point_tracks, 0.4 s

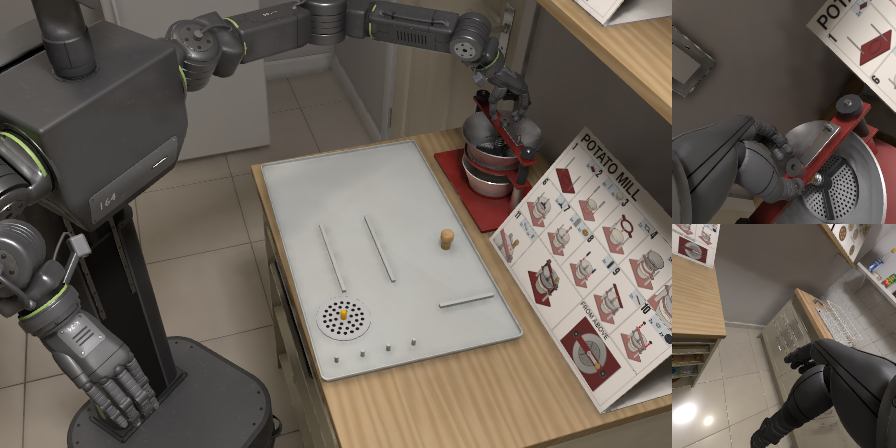R -257 190 792, -1 71 70, 84 39 -38, 81, tips 13 -10 103, 18 89 104, 3 90 105, -11 90 102, -24 88 86. L 351 -225 1388, 0 71 70, -100 6 -6, 31, tips 13 -17 105, 20 -60 106, 5 -60 105, -9 -33 55, -18 -33 50. Base. Camera 1012, 0 -71 -70
0: (92.3, 322.0, 0.708)
1: (87.7, 363.9, 0.812)
2: (148.6, 404.6, 0.773)
3: (0.013, -0.010, 0.103)
4: (0.018, 0.089, 0.104)
5: (0.003, 0.090, 0.105)
6: (-0.011, 0.090, 0.102)
7: (-0.024, 0.088, 0.086)
10: (515.6, 63.2, 1.304)
11: (492.7, 114.7, 1.387)
12: (516.8, 113.6, 1.390)
13: (0.013, -0.017, 0.105)
14: (0.020, -0.060, 0.106)
15: (0.005, -0.060, 0.105)
16: (-0.009, -0.033, 0.055)
17: (-0.018, -0.033, 0.050)
base: (0.000, 0.000, 0.000)

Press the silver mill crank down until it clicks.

0: (92.8, 322.6, 0.708)
1: (88.2, 364.2, 0.812)
2: (149.1, 405.0, 0.773)
10: (514.4, 68.7, 1.313)
11: (491.8, 119.6, 1.395)
12: (515.2, 118.5, 1.398)
13: (0.013, -0.018, 0.105)
14: (0.020, -0.061, 0.106)
15: (0.005, -0.059, 0.105)
